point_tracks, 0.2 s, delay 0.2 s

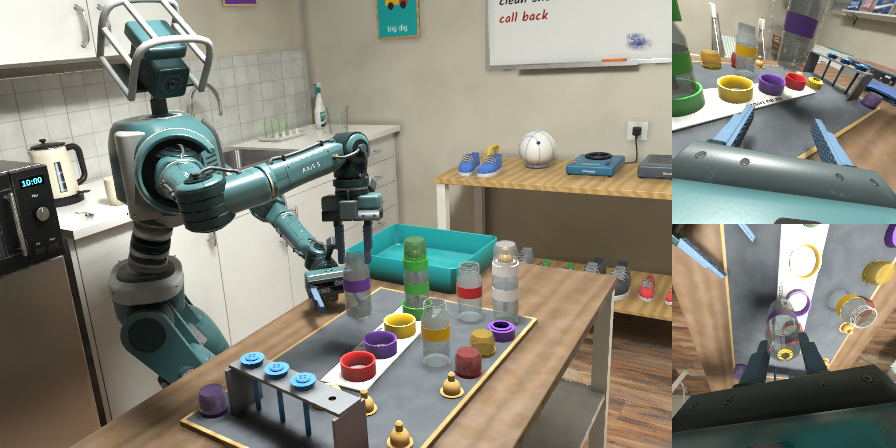R 36 64 1193, 5 99 13, 97 -2 -23, 40. L 11 176 1359, 27 44 -86, -96 13 -23, 79. Base. Camera 1421, -8 -95 -29
0: (350.7, 194.2, 1.177)
1: (338.5, 256.2, 1.200)
2: (369.1, 255.9, 1.186)
10: (326.2, 275.2, 1.462)
11: (318.2, 306.8, 1.348)
12: (361.7, 299.4, 1.371)
base: (0.000, 0.000, 0.000)

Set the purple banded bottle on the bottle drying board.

0: (334.1, 178.1, 1.282)
1: (325.3, 236.3, 1.298)
2: (352.8, 233.8, 1.299)
10: (326.3, 275.2, 1.462)
11: (318.4, 306.8, 1.348)
12: (361.8, 299.4, 1.371)
